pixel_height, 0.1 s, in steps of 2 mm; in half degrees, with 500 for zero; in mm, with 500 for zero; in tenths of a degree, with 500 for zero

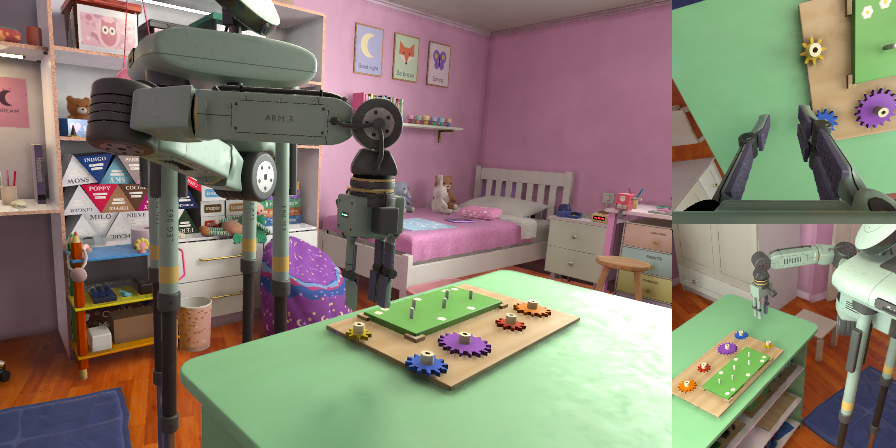R 53 215 649, -1 100 1, 88 0 48, 36. Base. Camera 1100, 1 17 99, 100 -4 0

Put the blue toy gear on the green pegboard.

R397312430499500499500 B500500500
